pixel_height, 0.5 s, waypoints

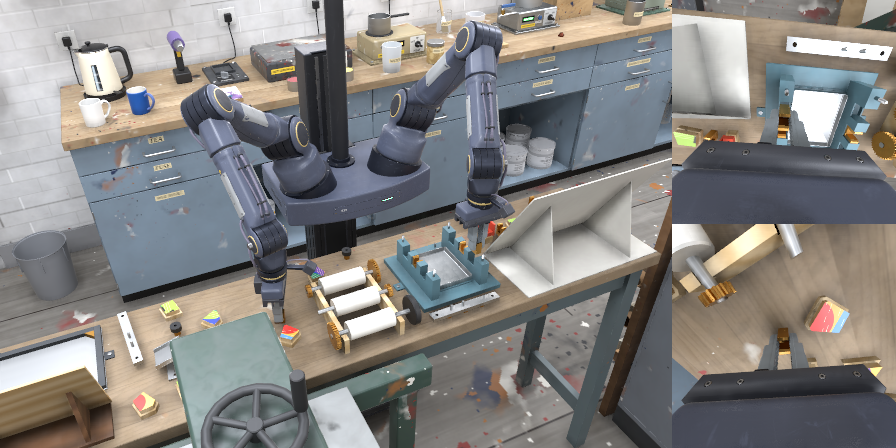R -179 938 995, 0 100 0, 0 0 -100, 15. L 311 853 1134, 1 100 0, -92 0 -38, 14. Base. Camera 964, -3 57 82, 100 5 0

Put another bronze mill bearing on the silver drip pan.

R278313026500500500485 L475244104500500500486 B500500500
